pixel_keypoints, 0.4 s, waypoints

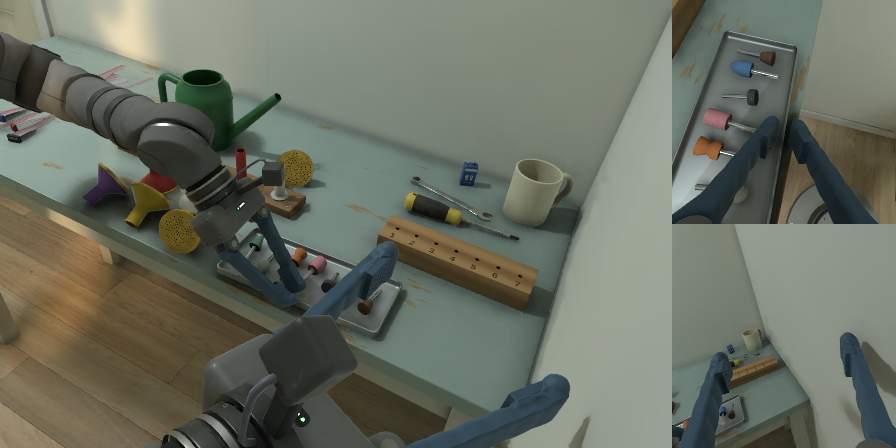R 79 67 346, 74 -29 61, 65 54 -53, 124. L -66 93 727, 53 79 31, -39 55 -73, 13. Camera 1359, 7 -78 -63

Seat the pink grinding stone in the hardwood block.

R481787500 L399442460440564465451538478
